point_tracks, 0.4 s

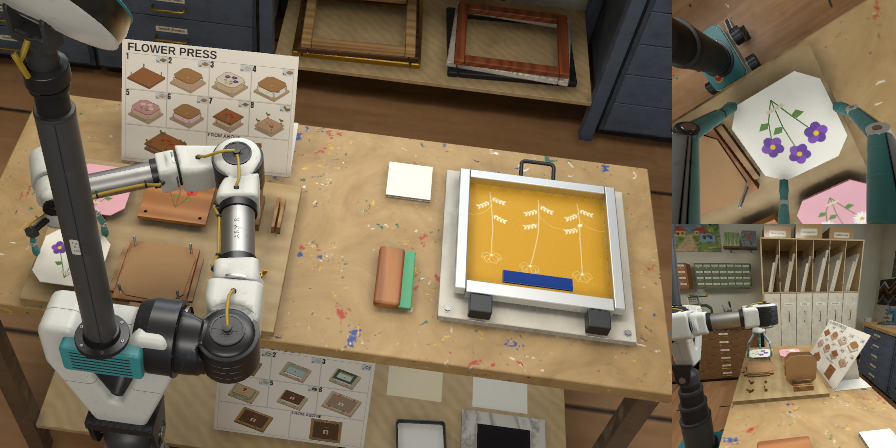R -575 73 2004, -5 62 78, -39 -73 55, 160, tips 0 -85 200, 76 44 200, -74 43 200. Base. Camera 1695, 6 -62 -78
0: (65.3, 222.3, 1.910)
1: (84.9, 287.3, 1.954)
2: (65.7, 226.1, 2.054)
3: (0.000, -0.085, 0.200)
4: (0.076, 0.044, 0.200)
5: (-0.074, 0.043, 0.200)
base: (0.000, 0.000, 0.000)

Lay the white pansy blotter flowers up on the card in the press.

0: (71.3, 209.1, 1.875)
1: (90.3, 272.9, 1.923)
2: (72.1, 216.4, 2.014)
3: (0.000, -0.070, 0.203)
4: (0.051, 0.030, 0.204)
5: (-0.052, 0.032, 0.204)
